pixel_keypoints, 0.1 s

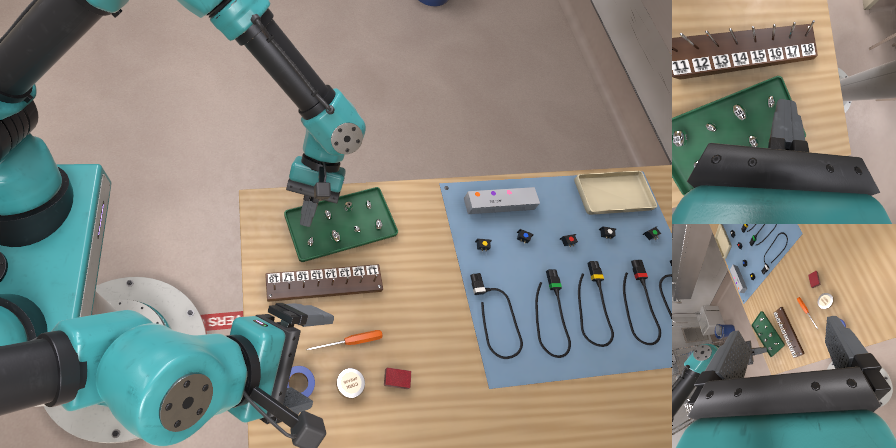R -36 158 575, 61 10 78, -24 97 7, 94. L -53 -14 914, -24 88 40, -97 -26 -2, 0. Camera 891, 9 -44 -89

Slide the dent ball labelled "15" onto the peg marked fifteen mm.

R388719500 L485396506459481502483491502
